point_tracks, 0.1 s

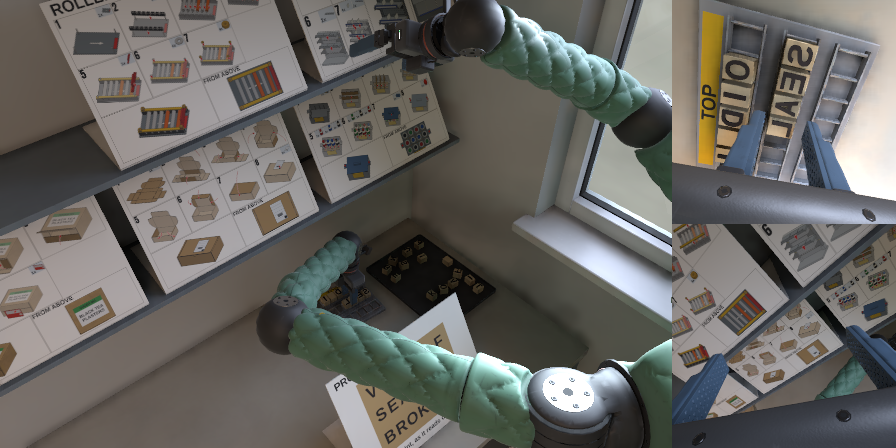R 82 -294 1060, -59 0 81, 81 3 59, 110. L 40 216 1823, 5 74 67, 55 54 -64, 36. Base. Camera 1442, -5 -74 -67
0: (430.7, 39.4, 0.963)
1: (352.6, 48.4, 1.022)
2: (409.2, 62.9, 1.098)
10: (346.8, 267.1, 1.742)
11: (353.5, 300.3, 1.805)
12: (343.1, 288.8, 1.841)
base: (0.000, 0.000, 0.000)

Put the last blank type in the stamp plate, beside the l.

0: (431.3, 39.6, 0.961)
1: (353.0, 48.5, 1.020)
2: (409.6, 63.1, 1.096)
10: (356.6, 258.1, 1.735)
11: (363.1, 291.7, 1.798)
12: (352.4, 280.4, 1.833)
